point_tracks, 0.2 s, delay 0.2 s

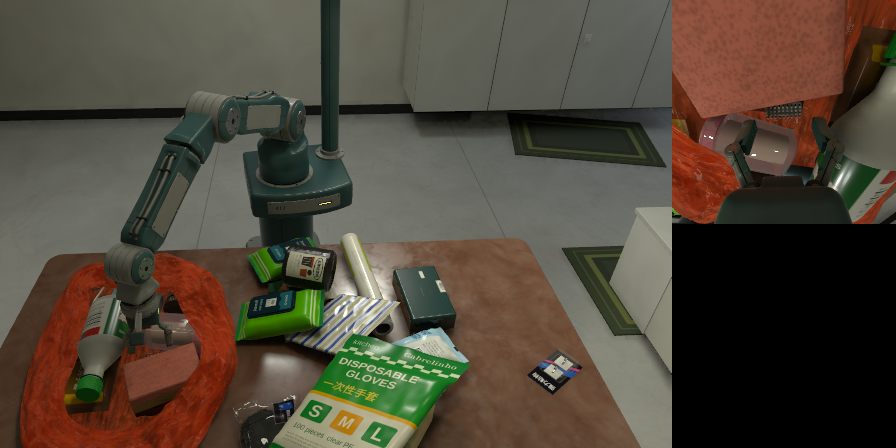R -371 246 1119, 2 86 51, -96 16 -23, 59. Base. Camera 943, 1 -80 -60
0: (137.8, 298.2, 1.058)
1: (170.3, 341.3, 1.128)
2: (129.3, 349.8, 1.110)
base: (0.000, 0.000, 0.000)

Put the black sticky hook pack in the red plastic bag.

0: (128.5, 263.2, 1.008)
1: (163.2, 310.5, 1.079)
2: (120.1, 318.9, 1.060)
